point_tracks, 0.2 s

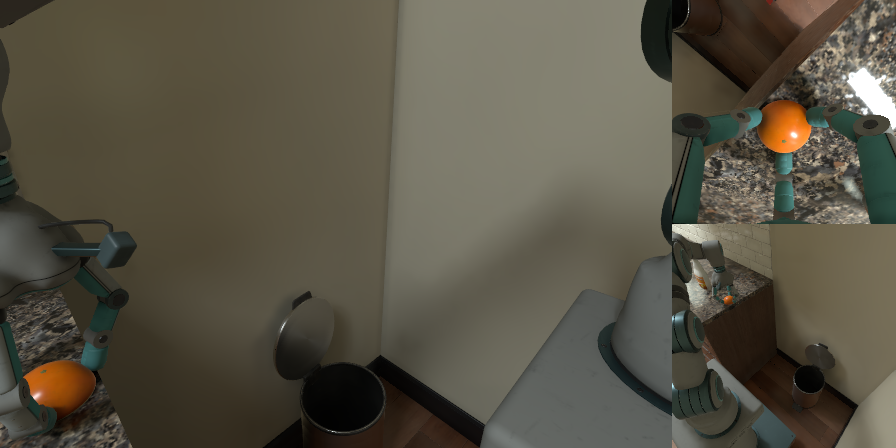R -272 149 338, 1 92 39, -53 33 -78, 57, tips 0 -39 178, 33 19 179, -32 18 178. Camera 1197, -1 -92 -39
0: (-1.5, 270.2, 0.292)
1: (89.1, 355.8, 0.368)
2: (-6.0, 411.6, 0.308)
3: (0.000, -0.039, 0.178)
4: (0.033, 0.019, 0.179)
5: (-0.032, 0.018, 0.178)

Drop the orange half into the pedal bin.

0: (-4.5, 263.5, 0.289)
1: (78.9, 356.0, 0.360)
2: (2.8, 399.7, 0.312)
3: (0.000, -0.025, 0.173)
4: (0.016, 0.009, 0.171)
5: (-0.015, 0.009, 0.171)
